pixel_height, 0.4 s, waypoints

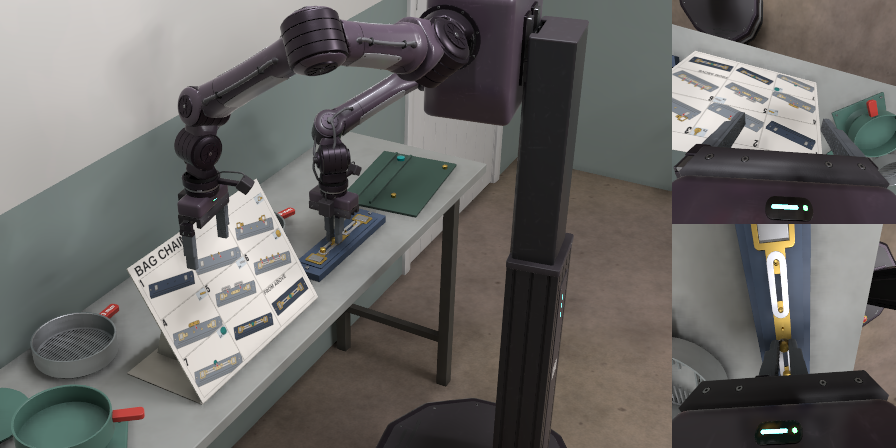R -24 1218 2053, 0 100 0, 86 0 -51, 13. L -258 971 1607, 0 100 0, -38 0 -93, 110. Base. Camera 1259, -1 50 87, 100 2 0

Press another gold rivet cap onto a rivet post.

R334236041500500500487 L206246288500500500500 B500500500
